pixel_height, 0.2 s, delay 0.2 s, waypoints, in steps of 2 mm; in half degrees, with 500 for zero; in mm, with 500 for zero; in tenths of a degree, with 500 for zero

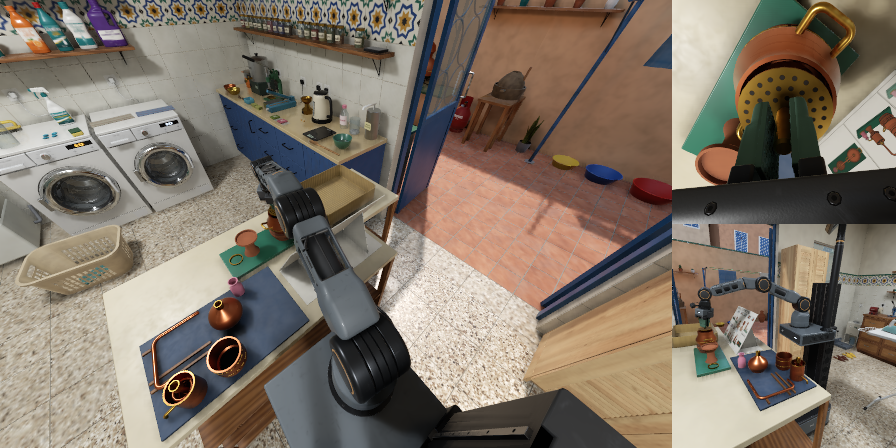R -241 600 692, 1 99 17, 100 0 -5, 13. Base. Camera 1613, 0 72 70, 100 0 0

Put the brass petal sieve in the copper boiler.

R276204504500500500487 B500500500
